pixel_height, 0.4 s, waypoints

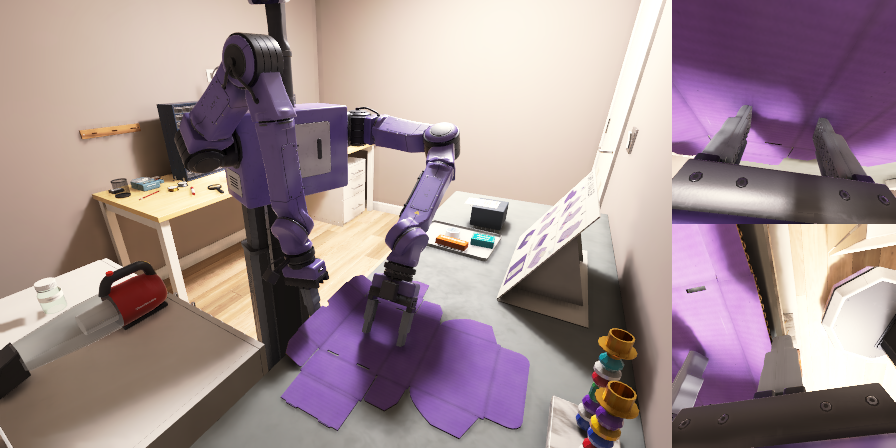R -63 507 646, 19 97 -12, -83 22 51, 0. L 92 515 570, -27 86 -43, 85 0 -53, 70. Base. Camera 535, -1 41 91, 100 2 0

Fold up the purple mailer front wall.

R322306057513500522500 L383335011501500500501 B500500500
